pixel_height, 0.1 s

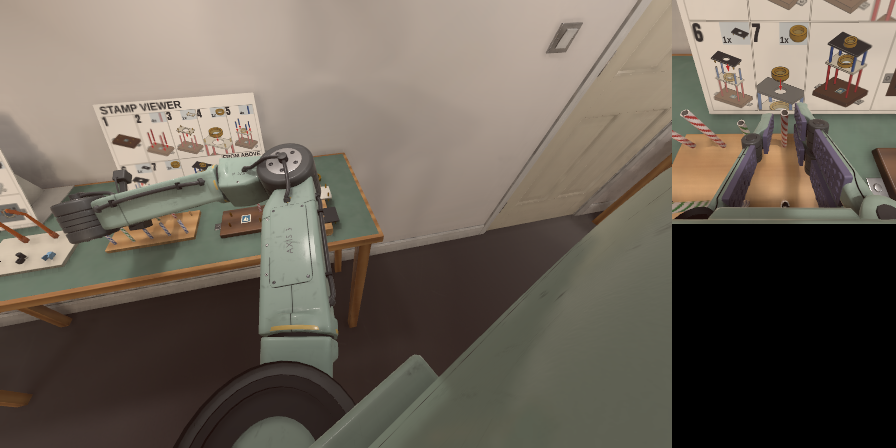R -476 436 481, -17 57 81, 98 0 21, 23. Base. Camera 515, 0 74 68, 100 0 0

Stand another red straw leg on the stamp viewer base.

R162201078500500500477 B500500500
